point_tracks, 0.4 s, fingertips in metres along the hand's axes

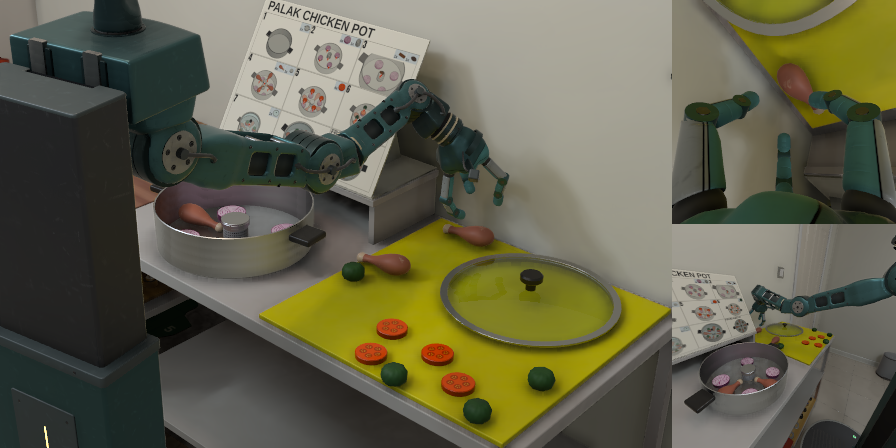R 263 -47 2014, 30 75 59, -90 1 45, 66, tips 0 -42 153, 36 21 152, -35 20 152. Base. Camera 978, 1 -89 -46
0: (459.7, 148.1, 1.943)
1: (496.5, 197.7, 1.995)
2: (453.0, 198.6, 2.034)
3 thumb: (0.000, -0.042, 0.153)
4 index: (0.036, 0.021, 0.152)
5 middle: (-0.035, 0.020, 0.152)
base: (0.000, 0.000, 0.000)

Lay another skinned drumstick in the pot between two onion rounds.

0: (459.9, 150.4, 1.957)
1: (494.6, 195.9, 2.022)
2: (450.3, 206.8, 2.033)
5 middle: (-0.036, 0.020, 0.152)
